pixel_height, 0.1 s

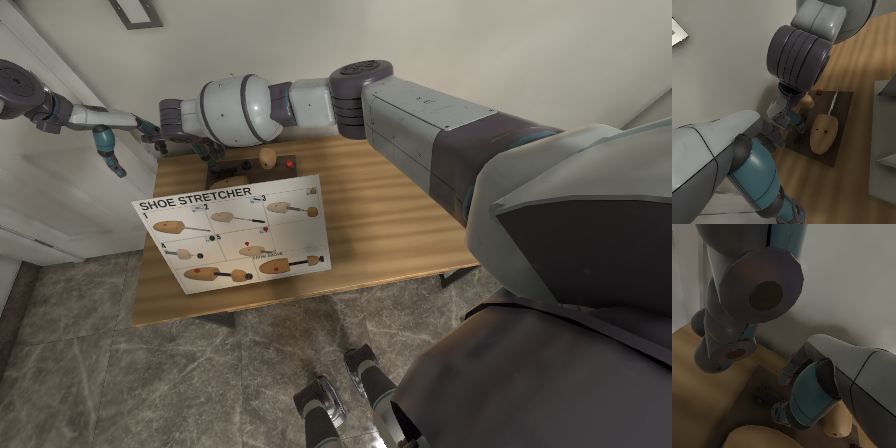R -401 670 584, 3 99 -11, -12 11 99, 31, tips 22 32 154, 30 84 154, 6 84 155. L -525 537 474, -3 99 -16, -54 -15 -83, 97, tips 22 1 153, 30 -116 155, 6 -117 154. Base. Camera 749, 0 89 46, 100 0 0

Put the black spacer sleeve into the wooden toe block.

R216160076500500500499t500500500i500500500m500500500 L140158212m500500500
